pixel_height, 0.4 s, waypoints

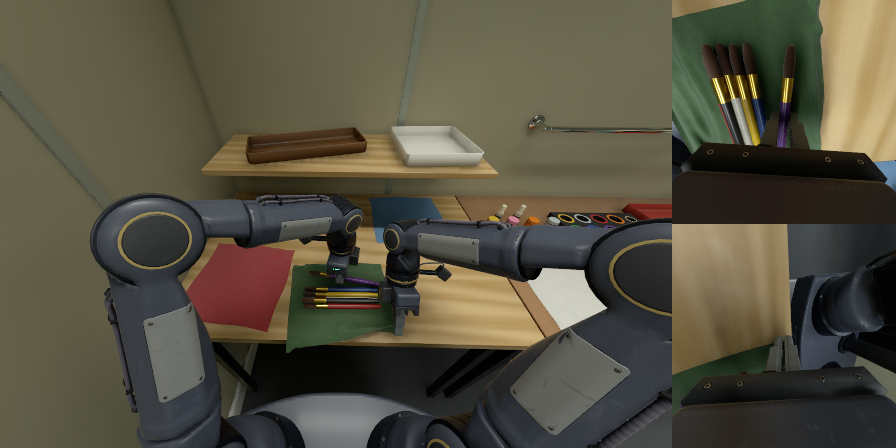R 143 530 223, 0 88 -47, 0 -47 -88, 2. L 12 526 365, 0 100 0, 20 0 98, 14. Base. Head 0 42. Camera 549, 0 67 74, 100 0 0

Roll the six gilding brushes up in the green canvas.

R396327020500500500503 L339273040500494500496 B500500500 E500500
